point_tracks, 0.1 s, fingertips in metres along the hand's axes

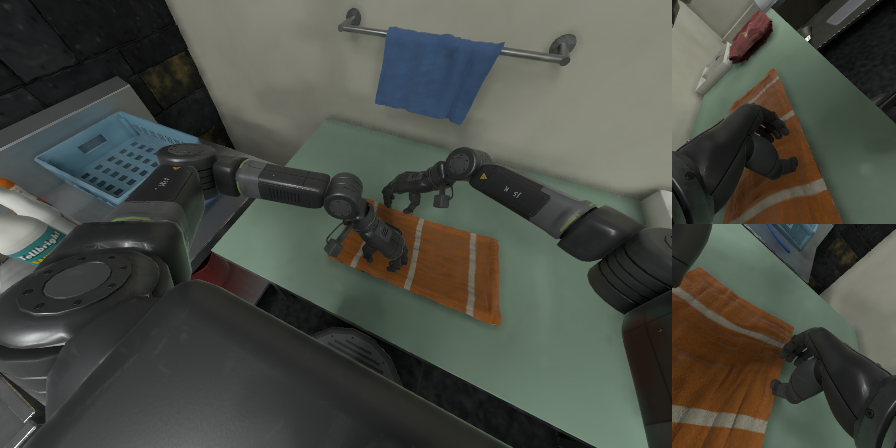R 184 -51 663, 1 55 84, -87 -41 28, 38, tips 16 22 124, 21 74 125, 4 76 125, -12 76 122, -27 78 109. L 112 97 566, 3 56 83, -92 -30 24, 38, tips 15 -21 124, 21 -73 125, 4 -74 125, -12 -75 122, -27 -77 109. Base. Head 26 54. Camera 576, -2 -55 -83
0: (408.2, 176.6, 0.563)
1: (406.7, 209.7, 0.655)
2: (388.2, 202.1, 0.671)
3 thumb: (0.016, 0.022, 0.124)
4 index: (0.021, 0.074, 0.125)
5 middle: (0.004, 0.076, 0.125)
6 ring: (-0.012, 0.076, 0.122)
7 little: (-0.027, 0.078, 0.109)
10: (387.1, 237.5, 0.466)
11: (368.4, 257.6, 0.573)
12: (390.7, 265.5, 0.559)
13 thumb: (0.015, -0.021, 0.124)
14 index: (0.021, -0.073, 0.125)
15 middle: (0.004, -0.074, 0.125)
16 ring: (-0.012, -0.075, 0.122)
17 little: (-0.027, -0.077, 0.109)
base: (0.000, 0.000, 0.000)
head: (0.449, 0.949)

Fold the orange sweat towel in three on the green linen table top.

0: (409.3, 180.0, 0.569)
1: (407.0, 211.9, 0.663)
2: (389.1, 204.6, 0.677)
3 thumb: (0.015, 0.021, 0.124)
4 index: (0.021, 0.072, 0.125)
6 ring: (-0.012, 0.074, 0.122)
7 little: (-0.027, 0.077, 0.109)
10: (388.1, 241.1, 0.473)
11: (371.0, 261.2, 0.578)
12: (391.2, 268.0, 0.565)
13 thumb: (0.015, -0.022, 0.124)
14 index: (0.021, -0.072, 0.125)
15 middle: (0.004, -0.073, 0.125)
16 ring: (-0.012, -0.072, 0.122)
17 little: (-0.027, -0.075, 0.109)
